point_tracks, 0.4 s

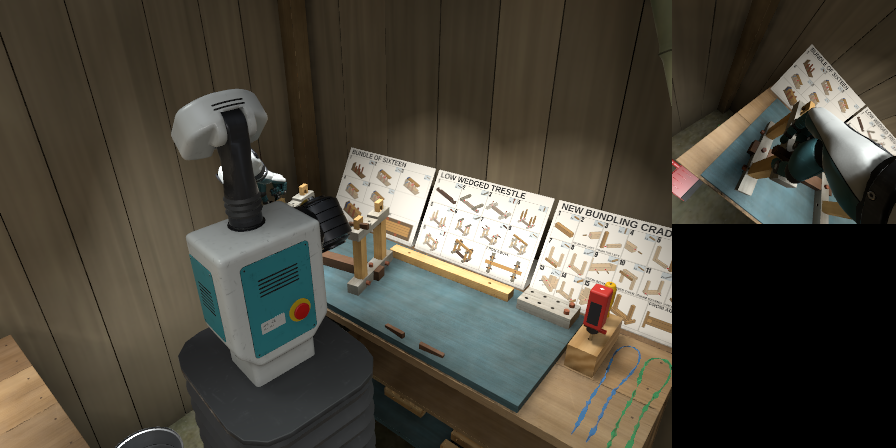R -213 -74 1674, 8 87 49, 54 -45 71, 15, tips 15 26 124, 16 68 126, 6 44 72, -10 40 65, -22 40 57. Base. Camera 960, -7 -88 -47
0: (266.4, 168.2, 1.616)
1: (268.4, 203.3, 1.662)
2: (275.0, 198.9, 1.687)
3: (0.015, 0.026, 0.124)
4: (0.016, 0.068, 0.126)
5: (0.006, 0.044, 0.072)
6: (-0.010, 0.040, 0.065)
7: (-0.022, 0.040, 0.057)
base: (0.000, 0.000, 0.000)

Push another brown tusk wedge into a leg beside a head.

0: (264.5, 167.5, 1.620)
1: (266.7, 202.6, 1.665)
2: (272.6, 198.1, 1.692)
4: (0.015, 0.068, 0.126)
5: (0.006, 0.043, 0.074)
6: (-0.010, 0.040, 0.066)
7: (-0.022, 0.040, 0.058)
